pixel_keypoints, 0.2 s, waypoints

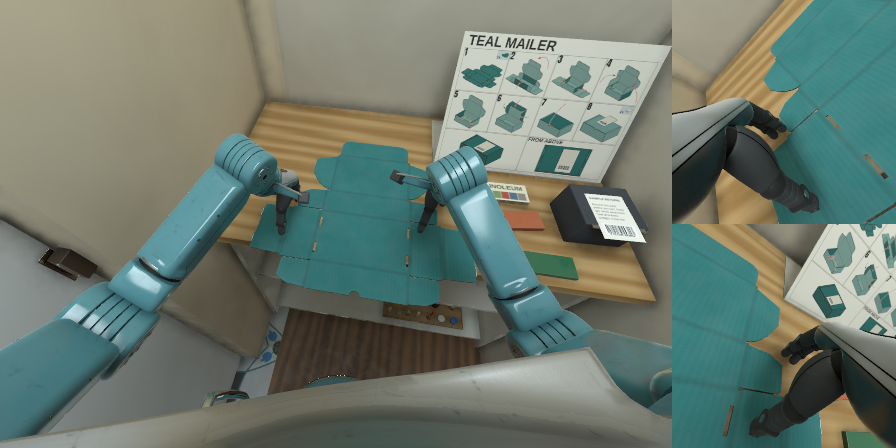R 215 -26 640, -6 61 79, 57 -63 53, 88, tips 15 -6 124, 21 97 126, 4 97 126. L -106 -27 631, -3 69 73, -17 71 -68, 89, tips 16 5 124, 22 -99 126, 4 -99 125. Base. Head -8 57. Camera 1394, 0 -55 -83

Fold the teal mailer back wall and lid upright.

R615415491585501488604456495t500500500i500502499m500501500 L445410496444506493458453500t500500500i499500499m500500500 B500500500 E501500
